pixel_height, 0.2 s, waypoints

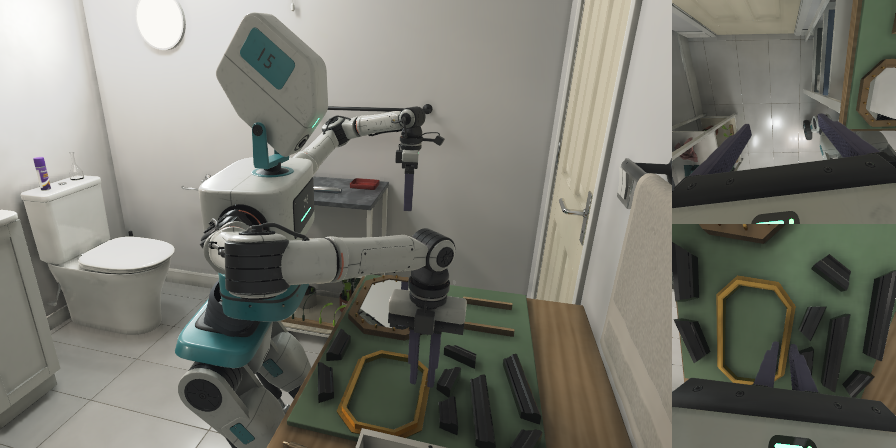R 155 577 704, 0 100 0, 95 0 -30, 20. L 225 460 1401, 0 100 0, -17 0 -98, 124. Base. Camera 642, 0 36 93, 100 1 0

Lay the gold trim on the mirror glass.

R421384047501499500500 L408199181501499500500 B500500500
